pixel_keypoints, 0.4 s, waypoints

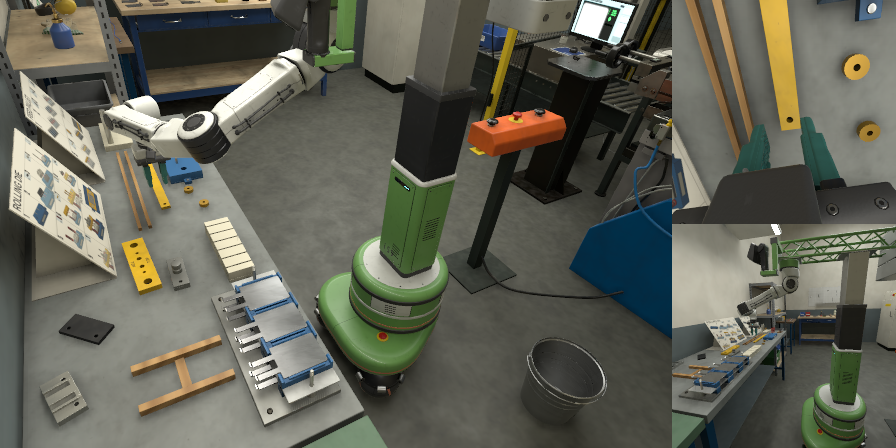R -550 -134 1360, -7 79 61, 85 -28 45, 33. Base. Camera 841, 5 -79 -61

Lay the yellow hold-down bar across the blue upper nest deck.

R309371590309423587325418584 B500500500
